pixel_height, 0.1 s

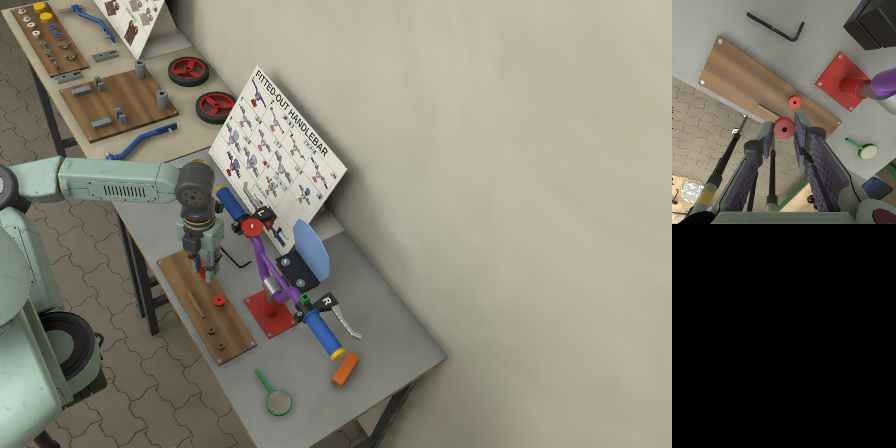R -137 1125 738, 5 99 -11, 93 -9 -36, 25. Base. Camera 1263, 11 78 62, 99 -14 0

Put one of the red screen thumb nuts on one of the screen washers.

R215264183495479507475 B500500500
